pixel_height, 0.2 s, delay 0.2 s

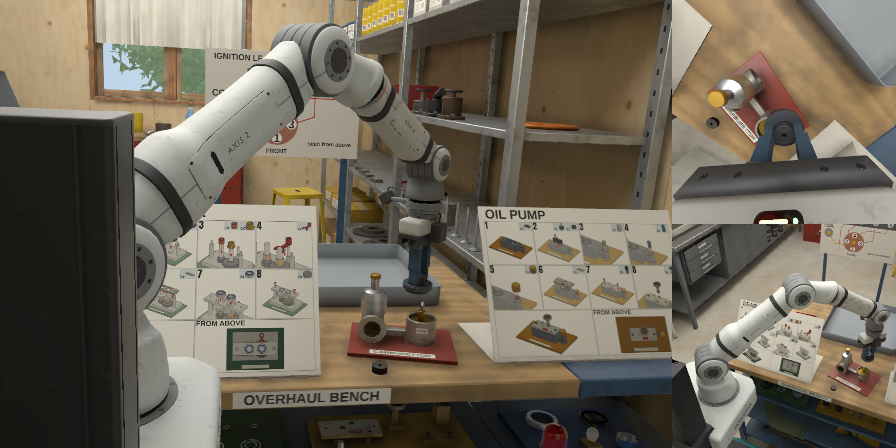R 180 350 1133, 0 100 0, 55 0 83, 27. Base. Camera 476, 1 22 98, 100 -5 0

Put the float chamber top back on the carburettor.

R424280131499500500492
